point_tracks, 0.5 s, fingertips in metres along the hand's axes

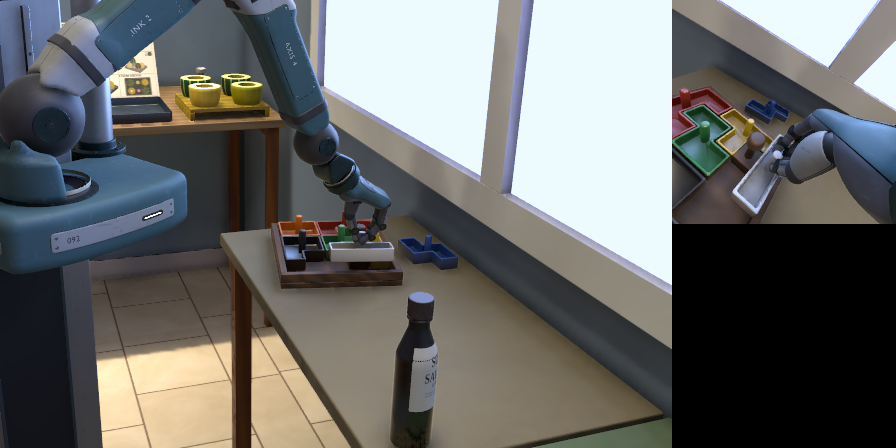R 50 22 1530, -11 83 54, 96 -5 27, 1, tips 16 36 124, 23 59 126, 6 45 124. Base. Camera 647, 4 -94 -35
0: (370.4, 178.9, 1.465)
1: (356.4, 235.1, 1.527)
2: (367.1, 234.4, 1.533)
3 thumb: (0.016, 0.036, 0.124)
4 index: (0.023, 0.059, 0.126)
5 middle: (0.006, 0.045, 0.124)
base: (0.000, 0.000, 0.000)

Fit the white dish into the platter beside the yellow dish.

0: (370.2, 186.1, 1.470)
1: (356.3, 242.1, 1.531)
2: (366.5, 241.4, 1.537)
3 thumb: (0.019, 0.048, 0.120)
4 index: (0.022, 0.049, 0.123)
5 middle: (0.006, 0.043, 0.123)
